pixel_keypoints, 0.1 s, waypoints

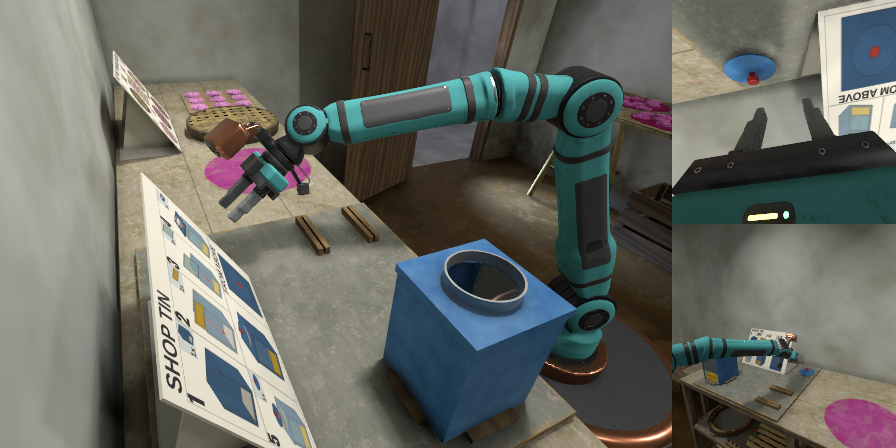R -214 -31 798, -70 71 -1, 50 49 -72, 50. Camera 565, 5 -84 -55

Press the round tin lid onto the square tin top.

R407430551363478549371502552
